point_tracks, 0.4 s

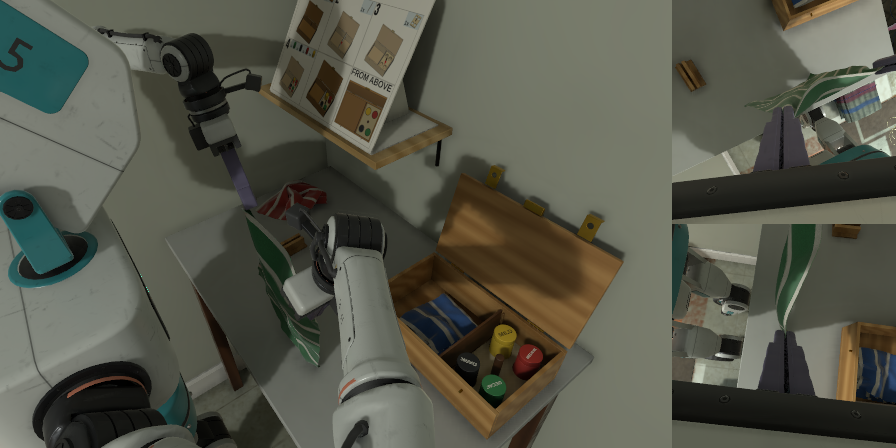R -37 138 723, -22 45 86, 82 -40 42, 2. L -160 -43 817, 27 82 51, 33 41 -85, 1. Base. Camera 818, -5 -76 -64
0: (327.4, 283.3, 0.620)
1: (306.8, 311.5, 0.719)
2: (318.1, 305.0, 0.728)
10: (222.0, 139.4, 0.756)
11: (248.8, 201.6, 0.808)
12: (246.8, 197.3, 0.826)
base: (0.000, 0.000, 0.000)

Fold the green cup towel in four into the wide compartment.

0: (315.9, 262.8, 0.598)
1: (308.0, 311.4, 0.685)
2: (318.8, 305.2, 0.693)
10: (219.8, 151.9, 0.762)
11: (243.3, 214.2, 0.812)
12: (241.2, 210.3, 0.829)
